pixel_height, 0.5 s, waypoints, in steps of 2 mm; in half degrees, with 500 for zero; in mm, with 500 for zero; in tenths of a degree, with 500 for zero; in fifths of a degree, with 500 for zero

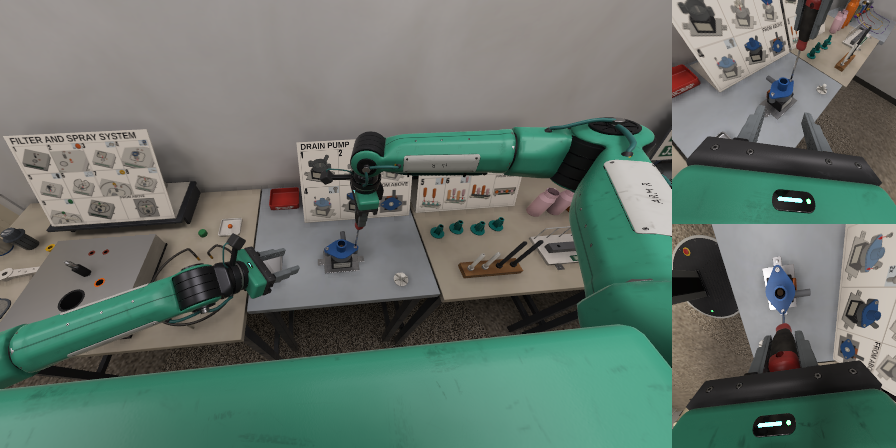R 68 523 421, -1 100 1, -14 -1 99, 33. L -124 551 298, 67 50 54, 64 -1 -77, 55. Base. Head -5 53. Camera 1625, 0 80 60, 100 0 0

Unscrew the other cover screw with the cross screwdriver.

R360217550499626501467 L286260537 B500500500 E499499
